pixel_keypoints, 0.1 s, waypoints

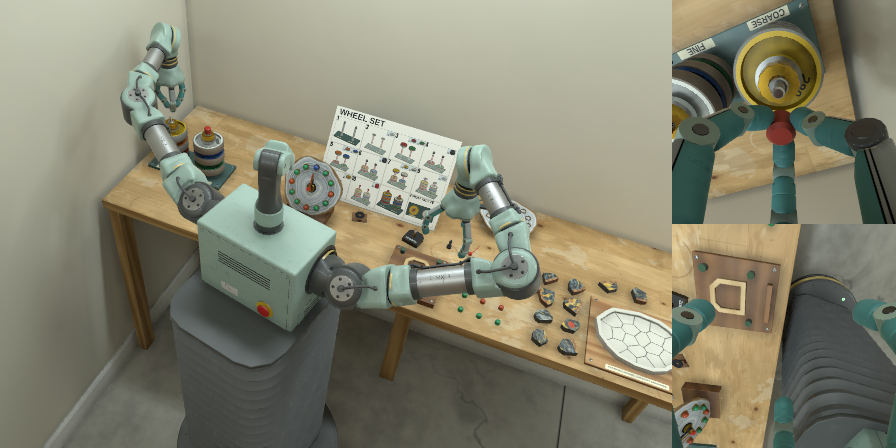R 292 28 1580, -10 71 70, -67 47 -57, 110, tips 0 -63 147, 54 31 147, -54 31 147. L -531 -385 2008, -10 71 70, -98 -21 7, 16, tips 0 14 147, 15 -9 146, -14 -8 146. Base. Camera 1409, 10 -71 -70

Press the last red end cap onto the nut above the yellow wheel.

R624464500628496501598535498t500499500i501500500m500501500 L331282502331329501337331502t500491496i489505494m511506494 B499500500
